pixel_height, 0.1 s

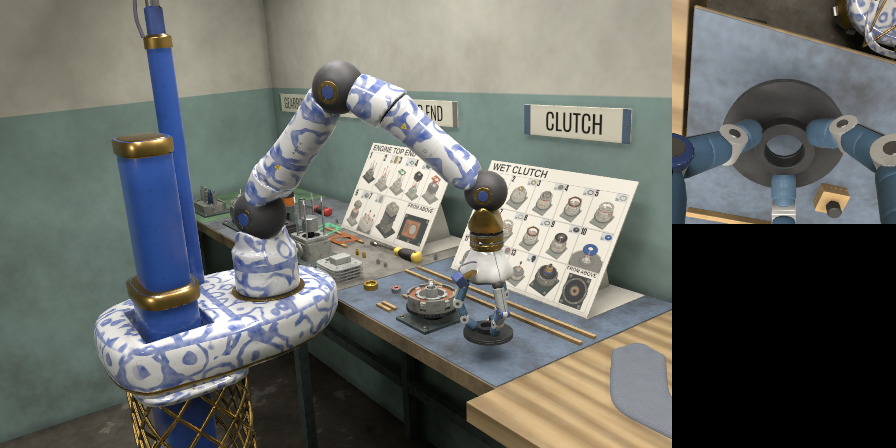R 242 516 1093, 0 100 0, -27 0 96, 35, tips 0 -25 146, 22 13 146, -23 13 146. Base. Camera 580, -2 27 96, 100 8 0

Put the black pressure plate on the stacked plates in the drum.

R477298103500500500485t500515494i482489491m519489491 B500500500
